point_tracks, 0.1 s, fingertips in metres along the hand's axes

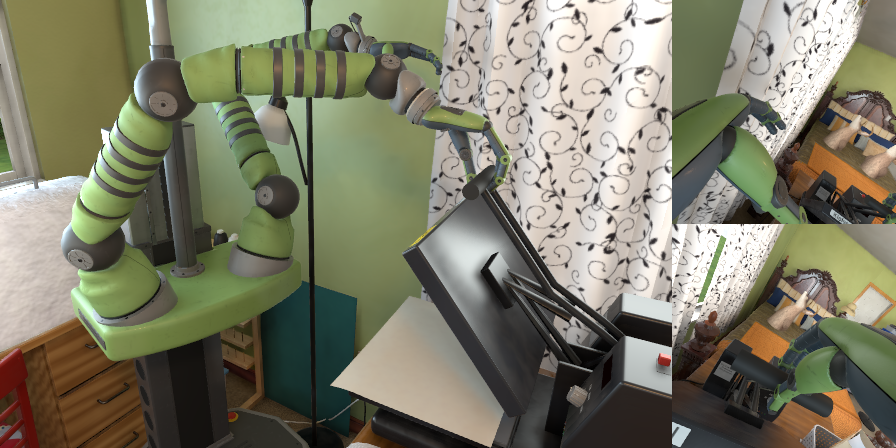R 249 -67 835, 30 94 17, 81 -15 -56, 22, tips 14 22 148, 22 59 145, 6 59 145. L 186 -368 1180, 32 75 -58, -95 26 -18, 118, tips 15 27 141, 23 -110 144, 6 -110 144. Camera 716, 0 -93 -36
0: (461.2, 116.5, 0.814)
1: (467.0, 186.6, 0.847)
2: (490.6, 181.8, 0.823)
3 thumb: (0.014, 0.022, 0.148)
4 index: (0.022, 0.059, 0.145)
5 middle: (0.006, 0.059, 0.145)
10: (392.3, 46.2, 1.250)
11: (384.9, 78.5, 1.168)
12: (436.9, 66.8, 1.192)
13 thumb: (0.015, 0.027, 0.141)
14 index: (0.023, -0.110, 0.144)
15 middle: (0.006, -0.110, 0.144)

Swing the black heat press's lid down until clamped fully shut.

0: (432.3, 133.2, 0.848)
1: (447.3, 198.7, 0.872)
2: (461.2, 195.0, 0.857)
3 thumb: (0.017, 0.049, 0.146)
4 index: (0.019, 0.034, 0.132)
5 middle: (0.006, 0.044, 0.137)
10: (392.1, 46.1, 1.250)
11: (384.7, 78.5, 1.168)
12: (436.7, 66.7, 1.192)
